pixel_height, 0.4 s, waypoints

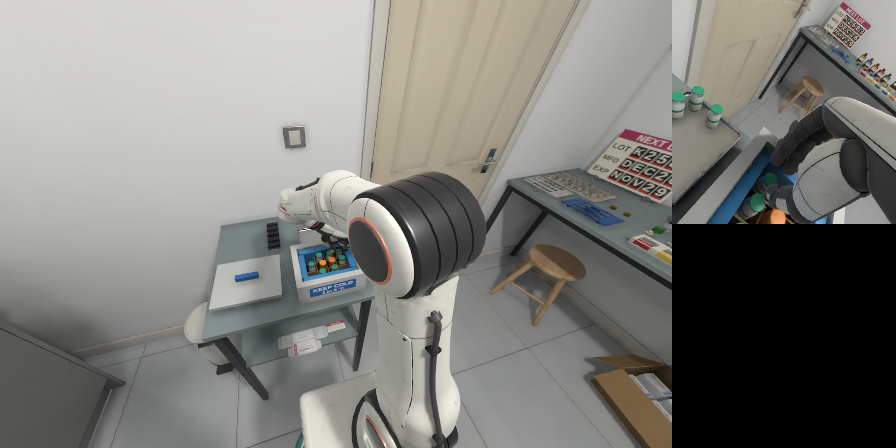R 12 596 566, 2 100 6, 90 -5 42, 24, tips 21 44 177, 34 89 178, 9 89 178, -14 57 93, -31 56 83. Base. Camera 710, 0 65 76, 100 0 0

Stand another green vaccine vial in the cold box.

R340247118500500500501t500500500i500500500m500500500r500500501l501499501 B500500500
